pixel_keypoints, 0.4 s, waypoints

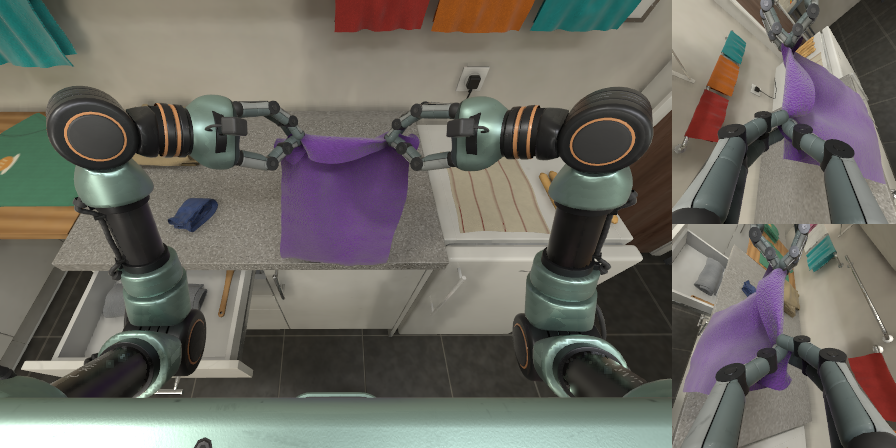R 93 -130 453, -76 -15 64, 0 -97 -23, 0, tips 0 -5 145, 12 0 145, -12 10 147. L -68 -131 453, 76 -14 64, -1 97 23, 0, tips 0 7 145, 12 -3 146, -12 -6 147. Base. Head 0 56. Camera 830, 0 -56 -83

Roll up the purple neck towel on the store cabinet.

R642362518559377515560357516t500514492i500492496m500486494 L374359518454376515454355515t500485492i500509495m500513494 B498501500
